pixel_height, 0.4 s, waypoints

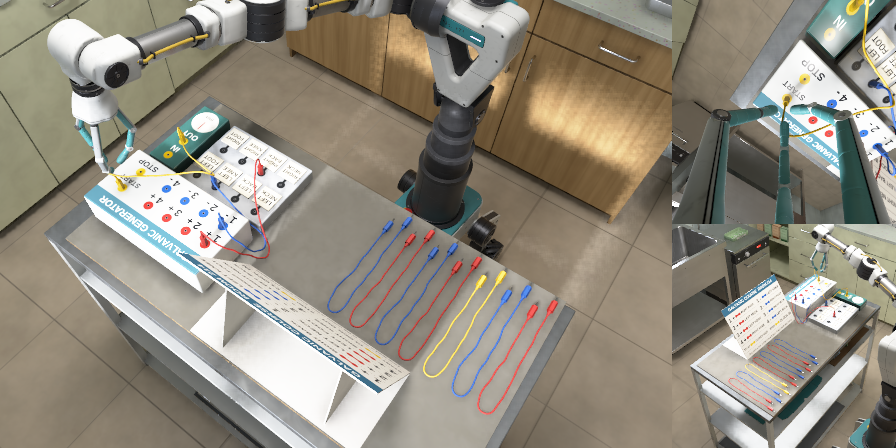R -468 969 788, -10 99 -6, 90 7 -44, 22, tips 0 -18 200, 15 9 199, -14 9 199. Base. Camera 1157, 1 84 55, 100 -1 0

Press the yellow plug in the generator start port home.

R115152218499500501503t500499500i500500500m495500501 B500500500
